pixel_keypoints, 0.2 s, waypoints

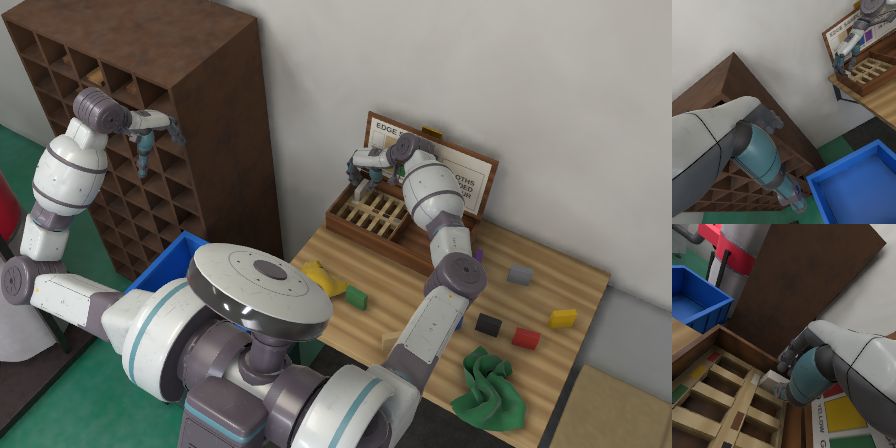R 80 -125 1981, -11 54 83, -83 -51 22, 21, tips 21 37 153, 30 78 154, 6 79 154. L -453 -179 1702, 1 64 77, -52 65 -54, 119, tips 21 14 152, 30 -130 154, 6 -130 154. Base. Camera 1524, -1 -64 -77

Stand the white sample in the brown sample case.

R531399499532442499519430500t500500500i500501500m500501501 L315343500307420500343372500 B500500500
